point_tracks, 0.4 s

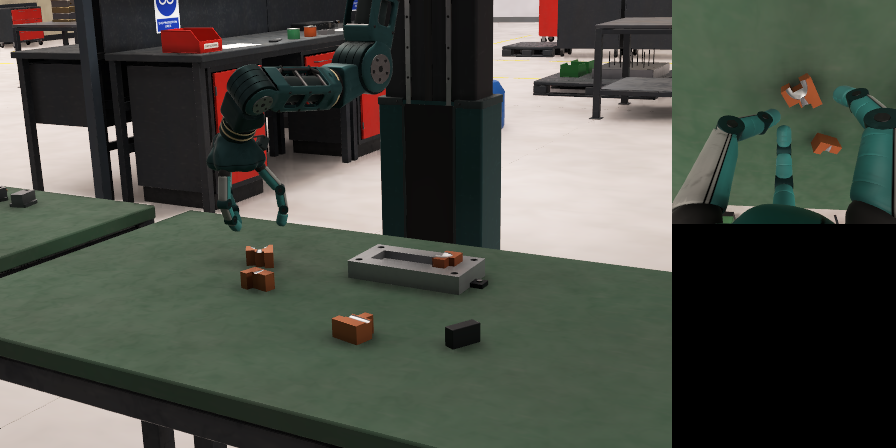R -165 -6 1621, 4 96 26, 57 19 -80, 48, tips 0 -14 153, 60 35 153, -12 7 152. Base. Camera 497, -4 -96 -26
0: (234.7, 151.4, 1.590)
1: (230.1, 215.9, 1.648)
2: (249.4, 223.3, 1.594)
3: (0.000, -0.014, 0.153)
4: (0.060, 0.035, 0.153)
5: (-0.012, 0.007, 0.152)
base: (0.000, 0.000, 0.000)

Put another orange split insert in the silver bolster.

0: (234.7, 151.3, 1.590)
1: (230.7, 216.0, 1.647)
2: (248.8, 223.0, 1.596)
3: (0.000, -0.008, 0.153)
base: (0.000, 0.000, 0.001)
